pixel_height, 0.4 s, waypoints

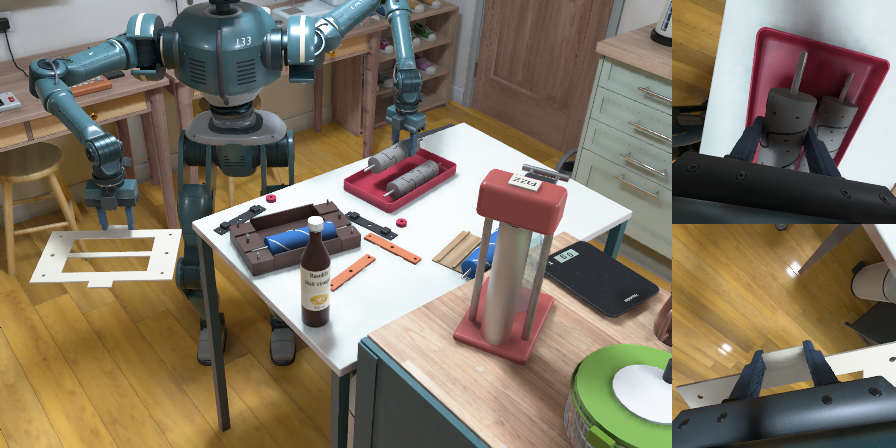R -499 991 1391, 0 100 -1, 100 0 6, 49. L 215 1018 1847, 0 100 -1, 72 -1 -70, 51. Base. Camera 1099, 1 57 82, 100 -2 0

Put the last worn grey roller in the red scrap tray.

R117226109499500500490 L400159043499501501493 B500500500
